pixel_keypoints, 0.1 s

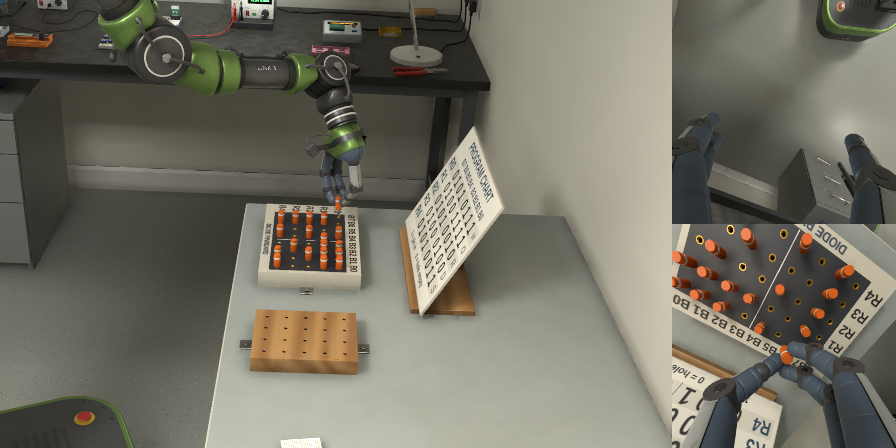R 10 -51 1778, -5 88 47, -59 -40 70, 0, tips 0 -8 144, 12 12 146, -12 1 143. L -491 -429 2346, -5 88 47, -91 15 -39, 126, tips 0 75 145, 12 -74 147, -12 -74 147. Base. Camera 895, 5 -88 -47

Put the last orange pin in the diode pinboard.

R510380511509467511503461511t500514493i500481491m500494496 L305177500 B500500500
